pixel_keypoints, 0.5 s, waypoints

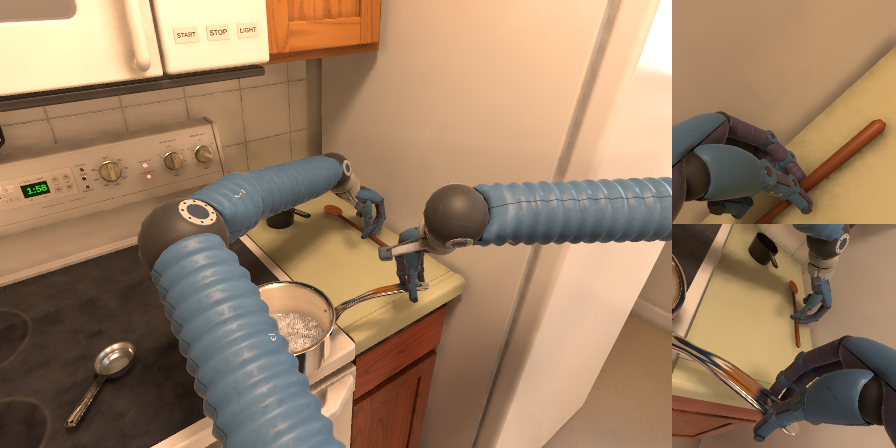R 138 118 778, 1 85 53, -15 -52 84, 21, tips 15 28 145, 22 63 142, 6 64 142, -10 62 138. L 85 22 1147, 3 83 56, -78 37 -50, 9, tips 15 -31 144, 23 -55 142, 6 -55 142, -9 -33 64. Camera 631, 1 -85 -53

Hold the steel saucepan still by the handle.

R580513500576602508572587492t501515500i499489497m500494499r500497499 L521459488515521486526513490t500501500i500499500m500499500r500500500
